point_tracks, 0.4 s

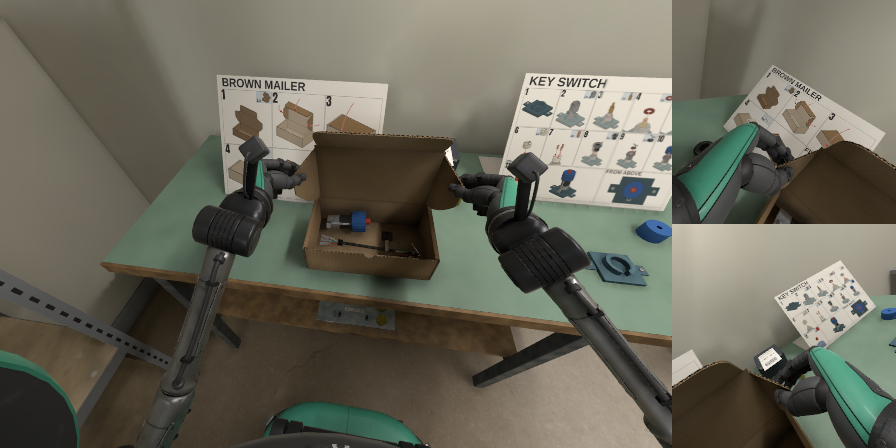R 224 -69 483, -45 -26 85, 84 -44 31, 0, tips 15 42 124, 24 55 126, 6 55 125, -10 42 56, -22 41 51. L -73 -96 510, 65 -17 74, 68 57 -46, 0, tips 15 -40 123, 24 -53 125, 7 -53 125, -10 -42 56, -22 -42 51. Base. Head 9 43. Camera 1310, -2 -65 -76
0: (525.1, 197.5, 0.381)
1: (451.8, 188.2, 0.480)
2: (459.3, 183.9, 0.487)
3: (0.015, 0.042, 0.124)
4: (0.024, 0.055, 0.126)
5: (0.006, 0.055, 0.125)
6: (-0.010, 0.042, 0.056)
7: (-0.022, 0.041, 0.051)
10: (241.6, 176.5, 0.421)
11: (300.7, 176.4, 0.506)
12: (294.4, 171.5, 0.515)
13: (0.015, -0.040, 0.123)
14: (0.024, -0.053, 0.125)
15: (0.007, -0.053, 0.125)
16: (-0.010, -0.042, 0.056)
17: (-0.022, -0.042, 0.051)
base: (0.000, 0.000, 0.000)
head: (0.149, 0.759)

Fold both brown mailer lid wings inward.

0: (477.3, 248.0, 0.384)
1: (431.4, 211.9, 0.485)
2: (441.8, 209.6, 0.487)
3: (0.017, 0.055, 0.119)
4: (0.022, 0.047, 0.122)
5: (0.006, 0.048, 0.121)
6: (-0.011, 0.042, 0.056)
7: (-0.021, 0.041, 0.052)
10: (272.7, 227.4, 0.411)
11: (314.3, 200.5, 0.504)
12: (305.3, 196.9, 0.509)
13: (0.016, -0.050, 0.119)
14: (0.022, -0.048, 0.123)
15: (0.006, -0.045, 0.121)
16: (-0.011, -0.043, 0.056)
17: (-0.021, -0.042, 0.051)
head: (0.147, 0.759)
